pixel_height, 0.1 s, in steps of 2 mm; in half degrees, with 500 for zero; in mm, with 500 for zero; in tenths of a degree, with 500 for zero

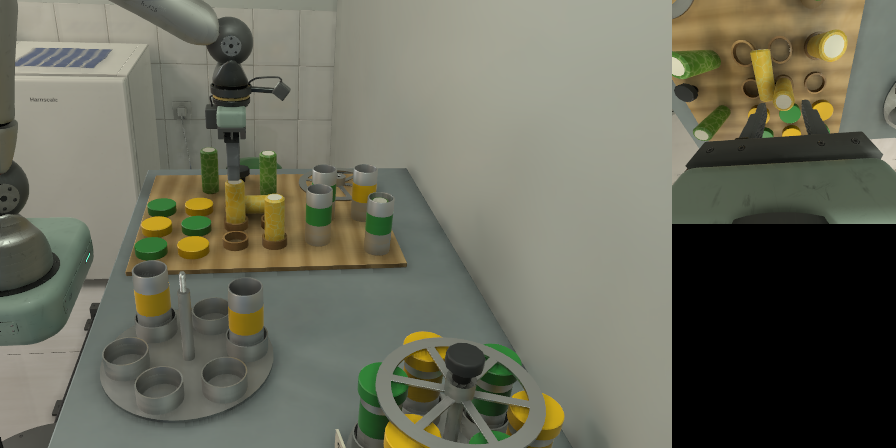R -165 431 1020, 0 100 0, 13 0 -99, 50. Base. Camera 1414, 2 47 88, 100 -5 0

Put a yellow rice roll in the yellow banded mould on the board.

R233167490
